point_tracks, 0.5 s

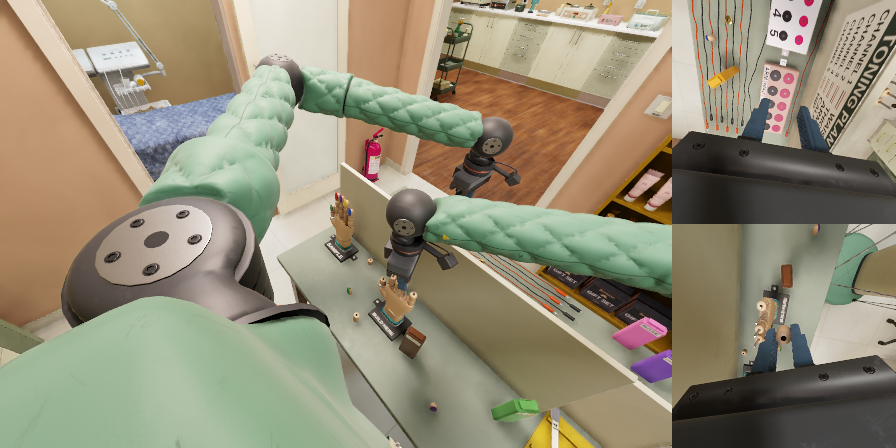R 160 133 622, 12 73 67, -49 63 -60, 19. L 351 -53 756, 0 69 72, -80 43 -42, 38. Base. Head 53 46. Camera 1676, -1 -69 -73
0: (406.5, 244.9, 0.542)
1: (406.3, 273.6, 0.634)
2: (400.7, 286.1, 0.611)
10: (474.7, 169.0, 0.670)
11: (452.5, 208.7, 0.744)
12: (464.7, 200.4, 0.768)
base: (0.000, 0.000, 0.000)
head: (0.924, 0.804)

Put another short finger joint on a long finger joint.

0: (399.6, 224.6, 0.620)
1: (399.1, 257.5, 0.701)
2: (393.8, 261.3, 0.692)
10: (475.0, 190.5, 0.774)
11: (455.6, 223.3, 0.849)
12: (466.4, 215.5, 0.873)
head: (0.923, 0.802)
